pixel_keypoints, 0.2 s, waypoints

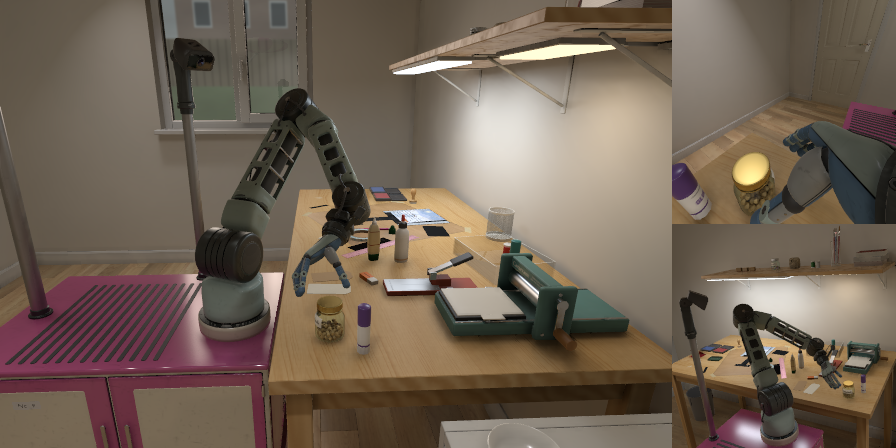R -26 129 846, 19 91 -35, -95 9 -28, 81, tips 13 -8 104, 18 87 105, 3 87 105, -11 88 102, -23 83 88. Camera 469, 0 -95 -30

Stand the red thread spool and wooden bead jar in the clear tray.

R480532483514609483466620482t500500500i500500500m500500500r500500500l499503498
